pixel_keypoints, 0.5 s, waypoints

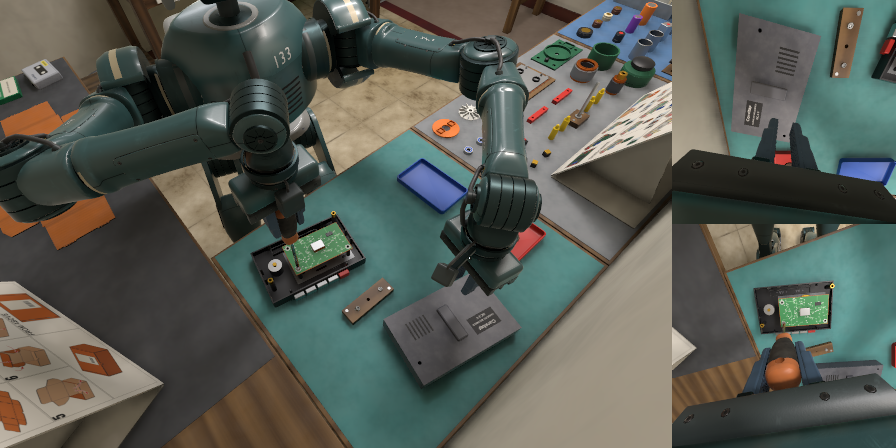R -76 -2 576, 3 54 84, 81 -50 30, 32. L 207 92 609, 5 56 83, -45 -72 52, 18. Base. Camera 676, -5 -56 -83

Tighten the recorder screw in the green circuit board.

R434425505443498520456501489 L646526500618569500633597500 B500500500
